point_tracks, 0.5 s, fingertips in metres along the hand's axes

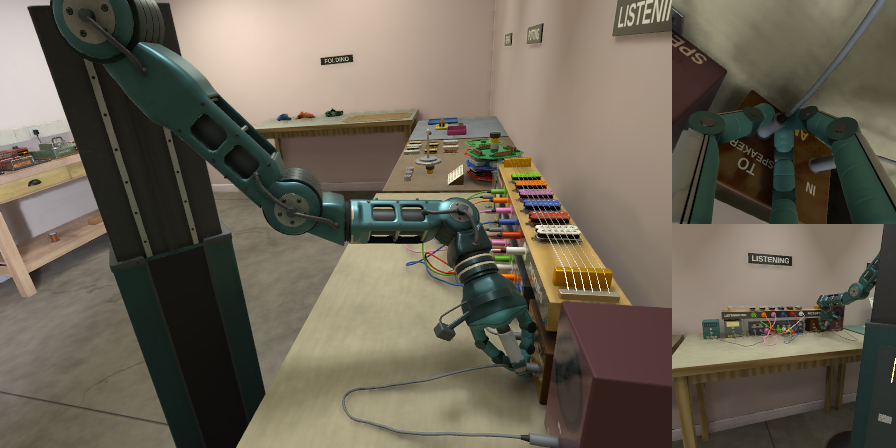R 287 219 617, 44 88 19, 14 -28 95, 7, tips 0 -19 152, 7 4 151, -7 4 150. Base. Camera 505, -10 -92 -38
0: (488.3, 298.0, 0.594)
1: (518.7, 367.0, 0.604)
2: (513.5, 356.5, 0.630)
3 thumb: (0.000, -0.019, 0.152)
4 index: (0.007, 0.004, 0.151)
5 middle: (-0.007, 0.004, 0.150)
base: (0.000, 0.000, 0.000)

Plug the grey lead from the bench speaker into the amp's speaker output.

0: (490.7, 298.0, 0.593)
1: (521.4, 365.3, 0.606)
2: (517.4, 357.6, 0.625)
3 thumb: (0.000, -0.013, 0.150)
4 index: (0.000, -0.001, 0.147)
5 middle: (-0.001, 0.001, 0.147)
